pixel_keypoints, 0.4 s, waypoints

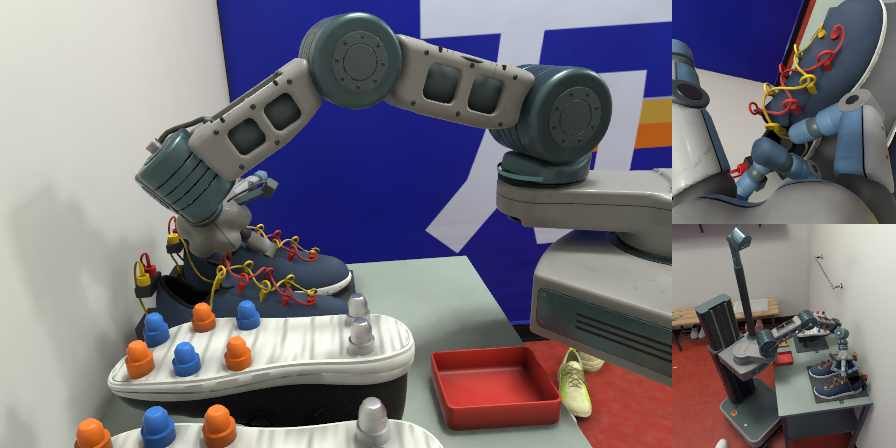R -172 36 871, 9 36 93, -35 88 -31, 83, tips 0 -126 136, 20 0 125, 0 -24 98, -21 0 124. Base. Camera 433, -7 -94 -34

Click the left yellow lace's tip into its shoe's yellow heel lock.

R377493505411490505385576504t500500499i500500500m500500500r500500500 B500500500
